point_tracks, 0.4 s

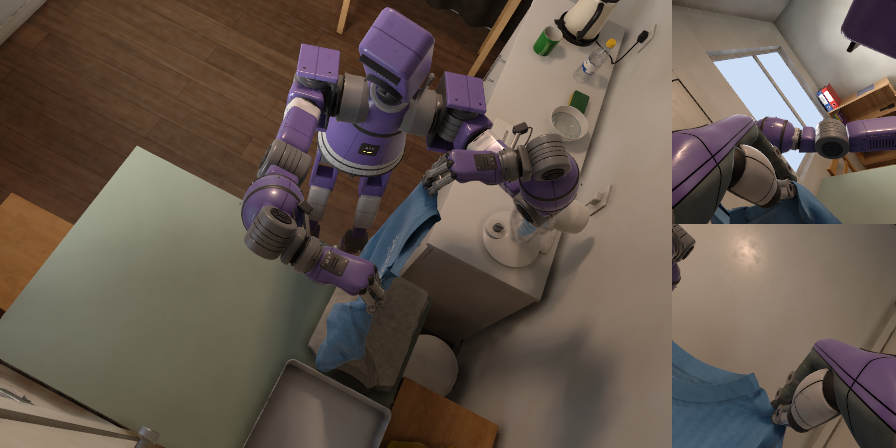R 70 127 969, 47 60 65, 77 8 -63, 0, tips 14 39 125, 22 48 125, 6 49 127, -12 47 122. L 186 -86 1080, -64 35 69, 76 17 62, 0, tips 16 -40 125, 21 -51 126, 5 -51 126, -13 -47 122. Base. Camera 2426, 16 -39 -91
0: (343.3, 257.0, 0.891)
1: (369.6, 293.7, 0.975)
2: (378.8, 295.6, 0.962)
3: (0.014, 0.039, 0.125)
4: (0.022, 0.048, 0.125)
5: (0.006, 0.049, 0.127)
6: (-0.012, 0.047, 0.122)
10: (478.5, 153.1, 0.998)
11: (432.3, 180.6, 1.086)
12: (425.7, 178.4, 1.074)
13: (0.016, -0.040, 0.125)
14: (0.021, -0.051, 0.126)
15: (0.005, -0.051, 0.126)
16: (-0.013, -0.047, 0.122)
base: (0.000, 0.000, 0.000)

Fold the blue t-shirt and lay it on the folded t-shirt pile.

0: (344.2, 257.1, 0.891)
1: (370.5, 293.8, 0.975)
2: (379.7, 295.6, 0.962)
3: (0.020, 0.077, 0.105)
4: (0.019, 0.029, 0.115)
5: (0.005, 0.036, 0.119)
10: (479.3, 153.1, 0.998)
11: (433.0, 180.6, 1.086)
12: (426.3, 178.4, 1.074)
13: (0.020, -0.076, 0.105)
14: (0.019, -0.028, 0.114)
15: (0.005, -0.040, 0.119)
16: (-0.013, -0.048, 0.121)
